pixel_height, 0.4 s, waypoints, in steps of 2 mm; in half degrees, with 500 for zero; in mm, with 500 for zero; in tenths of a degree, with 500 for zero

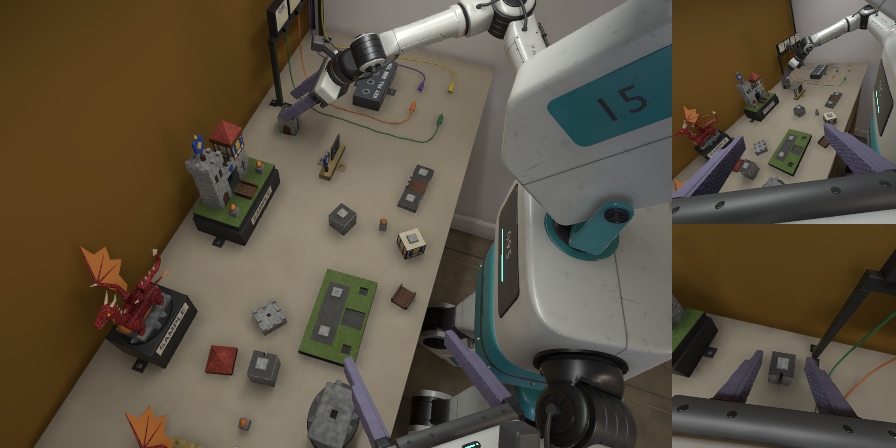R -110 789 852, -68 71 19, 26 0 96, 68. L 84 576 170, -30 47 83, 95 11 29, 128. Base. Camera 1715, 0 84 54, 100 0 0

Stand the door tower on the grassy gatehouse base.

R287117439500502499500
